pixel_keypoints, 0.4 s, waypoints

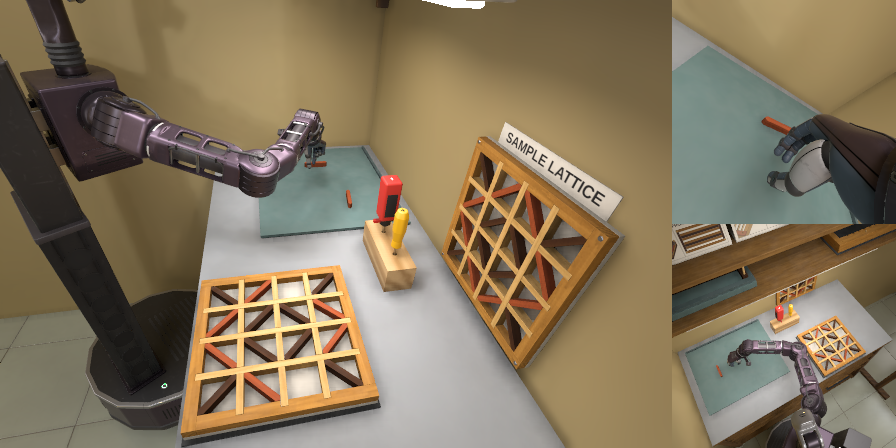R -84 -202 1127, -5 79 61, 18 -59 79, 19, tips 12 24 104, 20 55 105, 5 55 105, -8 33 55, -18 33 50. Base. Camera 614, 5 -79 -61

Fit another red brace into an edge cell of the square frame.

R479345589480398582478389585t500499500i500500500m500500500r500500500l500500500 B500500500
